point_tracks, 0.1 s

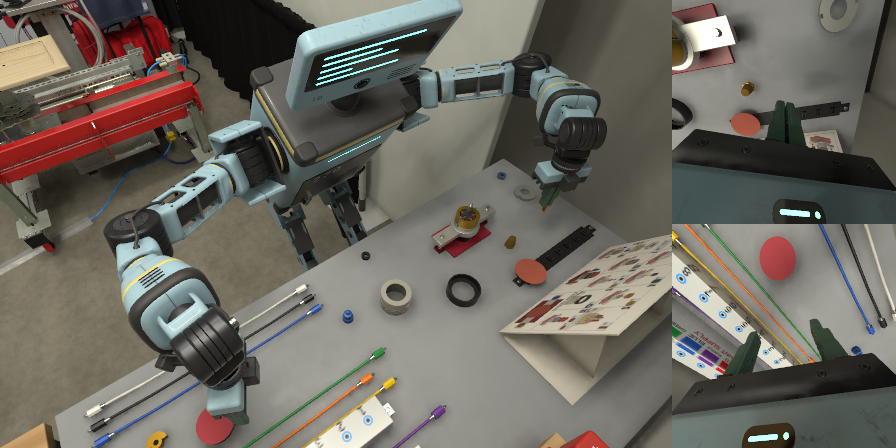R -160 290 682, 4 64 77, -14 -76 64, 70. L 531 -58 1011, 4 64 76, 98 -18 10, 2. Base. Camera 884, -4 -64 -77
0: (223.4, 367.8, 0.590)
1: (240.8, 421.7, 0.653)
2: (241.1, 367.4, 0.710)
10: (564.2, 164.0, 0.919)
11: (549.3, 199.1, 1.012)
12: (541.3, 200.6, 1.010)
base: (0.000, 0.000, 0.000)

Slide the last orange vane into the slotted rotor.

0: (223.1, 367.6, 0.590)
1: (240.7, 421.6, 0.653)
2: (241.0, 367.3, 0.710)
10: (547.1, 156.3, 0.906)
11: (533.2, 193.1, 0.998)
12: (525.3, 193.6, 0.998)
